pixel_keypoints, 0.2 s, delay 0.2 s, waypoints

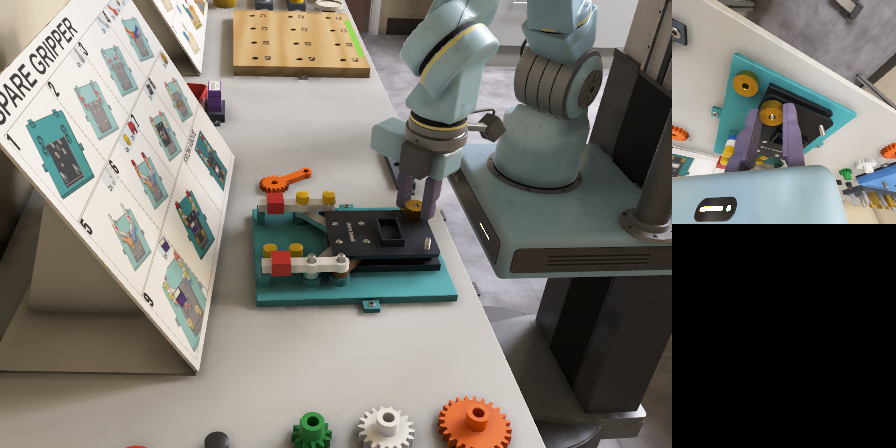R 105 -20 831, -6 83 56, 73 42 -54, 25. Camera 1337, 7 -83 -55

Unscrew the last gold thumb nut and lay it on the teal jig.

R602331510572467492602467527
